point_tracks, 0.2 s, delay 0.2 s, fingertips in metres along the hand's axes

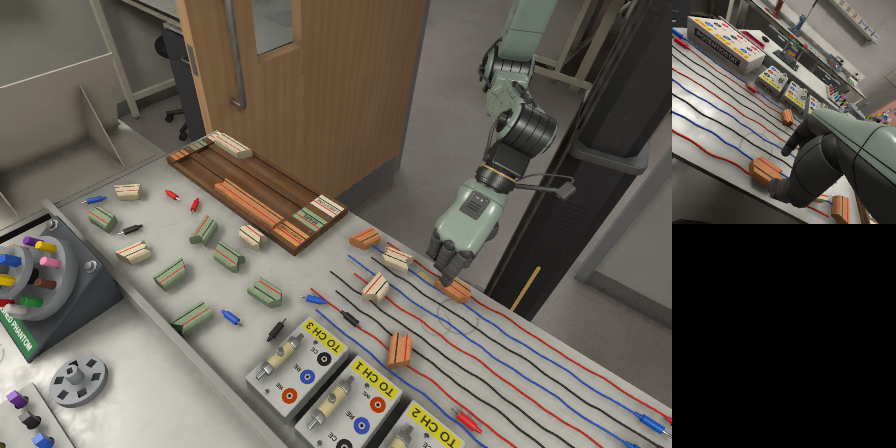R 219 84 730, -4 69 72, -70 49 -51, 25, tips 19 26 148, 20 87 150, 8 52 89, -13 49 80. Base. Camera 637, 3 -70 -72
0: (474.5, 223.2, 0.643)
1: (462.4, 262.3, 0.741)
2: (448.8, 276.0, 0.718)
3 thumb: (0.019, 0.026, 0.148)
4 index: (0.020, 0.087, 0.150)
5 middle: (0.008, 0.052, 0.089)
6 ring: (-0.013, 0.049, 0.080)
base: (0.000, 0.000, 0.000)

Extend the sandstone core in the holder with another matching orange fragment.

0: (472.8, 238.9, 0.663)
1: (461.2, 275.0, 0.761)
2: (448.0, 288.7, 0.738)
3 thumb: (0.019, 0.027, 0.149)
4 index: (0.020, 0.087, 0.149)
